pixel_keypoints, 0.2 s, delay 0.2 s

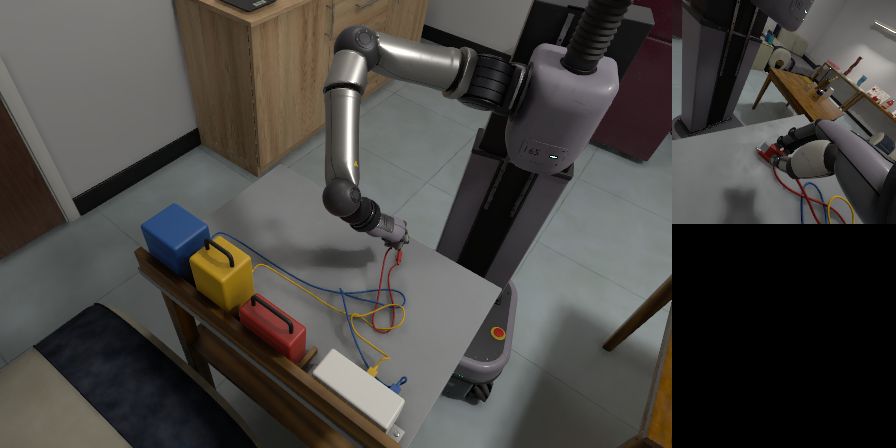R 112 34 964, 2 46 89, 99 13 -9, 3, tips 14 39 103, 22 55 107, 6 54 107, -8 34 56. Base. Camera 788, 7 -68 -73

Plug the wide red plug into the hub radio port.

R571488468541532458549531467t502518491i498490497m499492497r500500500 B500500500
